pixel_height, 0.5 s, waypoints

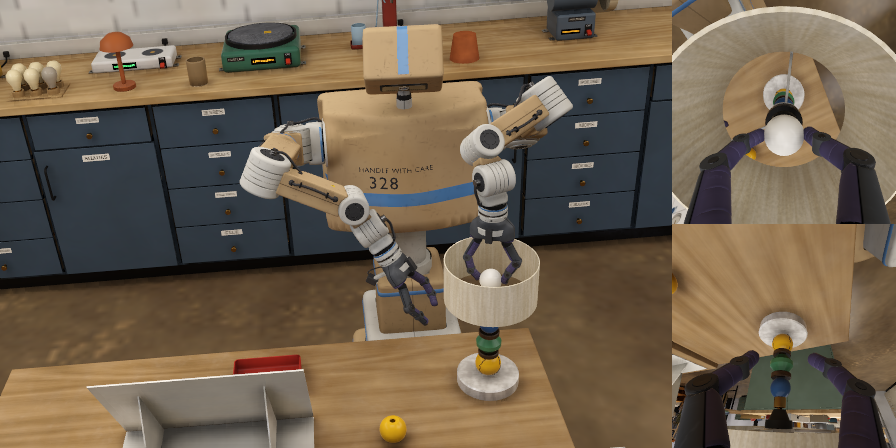R 129 1155 1560, 52 83 -21, 37 0 93, 56, tips 0 -37 146, 0 36 146. L 260 1034 1505, 0 100 0, 93 0 -37, 41, tips 0 29 146, 0 -28 146. Base. Camera 1328, -4 51 86, 100 7 0

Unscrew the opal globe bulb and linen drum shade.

R427309173500500500501t500500500i500500500 L490275294500374500485t500485496i500526491 B500500500
